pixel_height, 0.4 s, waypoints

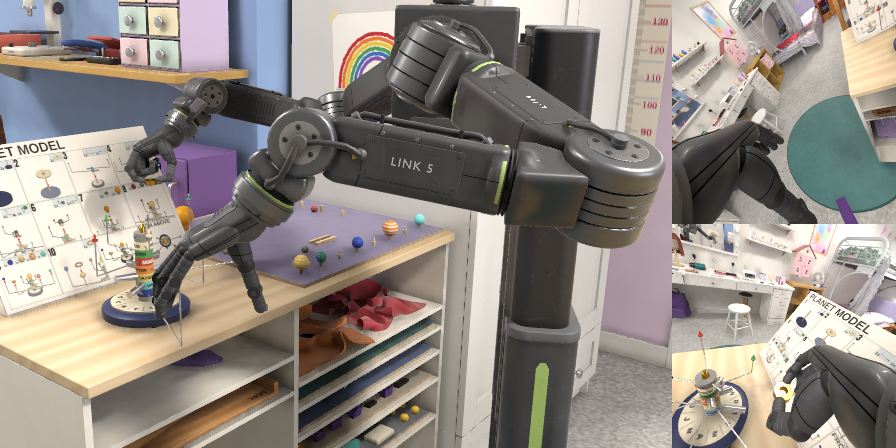R -330 327 1395, 5 90 -43, -99 0 -11, 9, tips 15 24 90, 15 53 92, 5 37 56, -9 35 50, -18 34 45. L -124 309 777, 0 100 0, 100 0 3, 81, tips 13 10 103, 18 -89 104, 3 -90 105, -11 -90 102, -24 -88 86. Base. Camera 525, 1 27 96, 100 -2 0

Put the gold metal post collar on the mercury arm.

R136202186499462500497t500502500i501496499m500500500r500500500l500500500 L212302216 B500500500
